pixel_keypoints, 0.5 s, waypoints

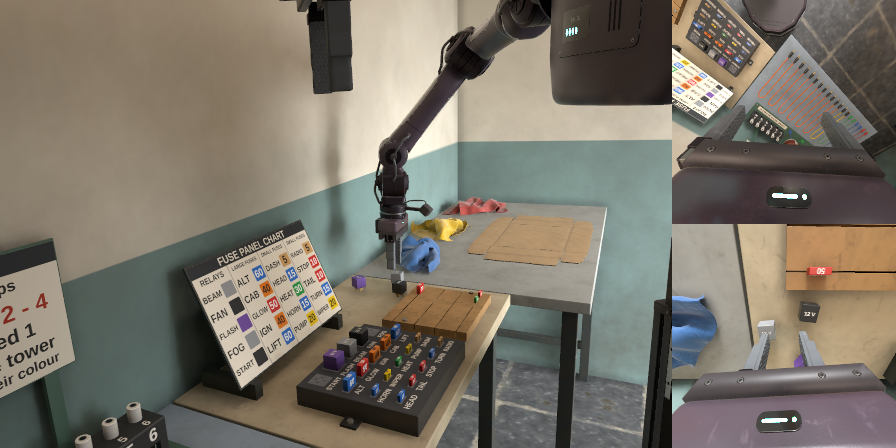R 151 98 1354, 4 97 24, -39 23 -89, 42. L -6 -143 517, 6 97 23, 15 22 -96, 110. Base. Camera 498, -5 -97 -24

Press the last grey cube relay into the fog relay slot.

R558495524562554523555565524 L486113499 B500500500
